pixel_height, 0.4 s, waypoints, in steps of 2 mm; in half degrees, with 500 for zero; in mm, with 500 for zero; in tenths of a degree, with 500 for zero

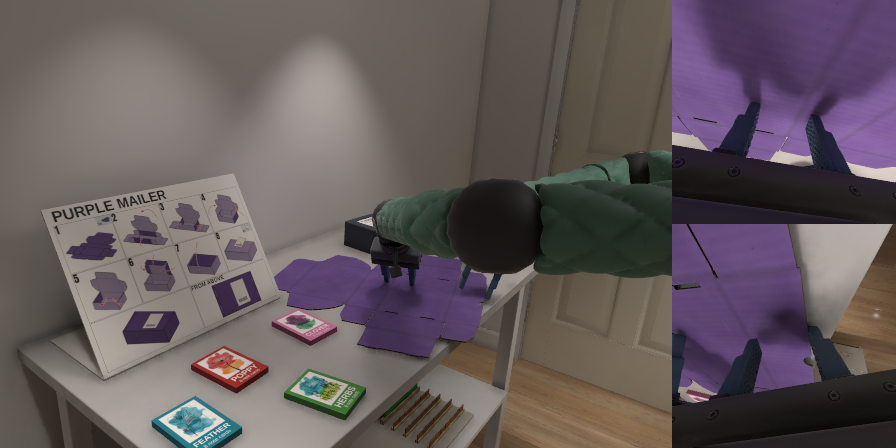R 343 502 1106, -34 92 -21, 91 26 -32, 52. L 172 508 1164, 19 86 47, -94 3 33, 51. Base. Camera 1347, 1 31 95, 100 -4 0

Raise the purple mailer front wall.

R470275437498498517498 L400281416498500498499 B500500500
